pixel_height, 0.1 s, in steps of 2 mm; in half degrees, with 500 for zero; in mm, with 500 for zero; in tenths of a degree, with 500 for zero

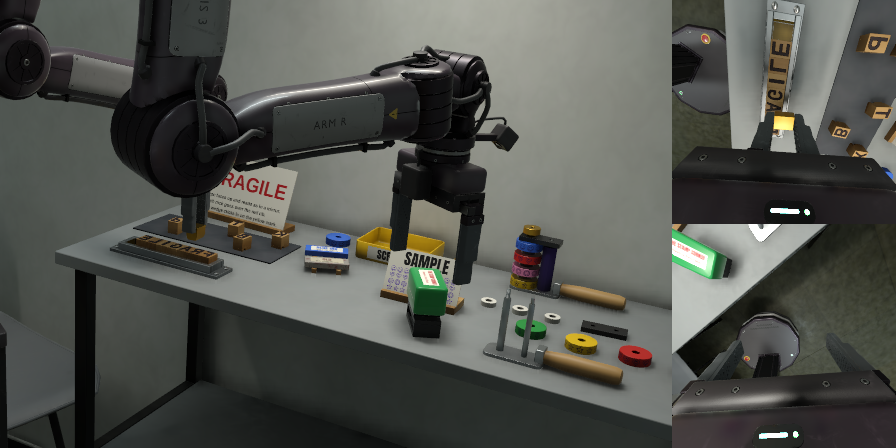R 143 357 1033, 0 100 0, 55 0 -84, 110. L -186 460 1404, 0 100 -1, 39 1 92, 25. Base. Camera 1329, 3 30 95, 100 -9 0

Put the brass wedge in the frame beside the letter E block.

R429256486500500500500 L165217434501503500475 B500500500
